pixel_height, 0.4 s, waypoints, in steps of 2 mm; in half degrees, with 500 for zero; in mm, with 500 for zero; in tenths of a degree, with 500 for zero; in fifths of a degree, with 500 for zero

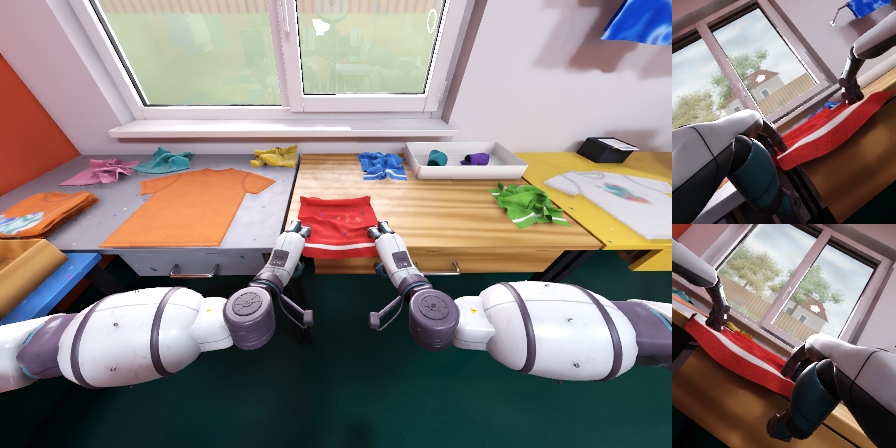R 112 475 419, -13 70 70, -12 -71 69, 70, tips 21 13 154, 30 103 155, 6 103 154. L -95 475 421, 11 71 70, -13 70 -70, 70, tips 21 -13 153, 30 -103 155, 6 -103 155. Base. Head 0 42. Camera 1220, 0 67 74, 100 0 0

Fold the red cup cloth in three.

R375248372500500500499t500501500i500500501m500499500 L301247372499500500499t500500500i500502499m500500499 B500500500
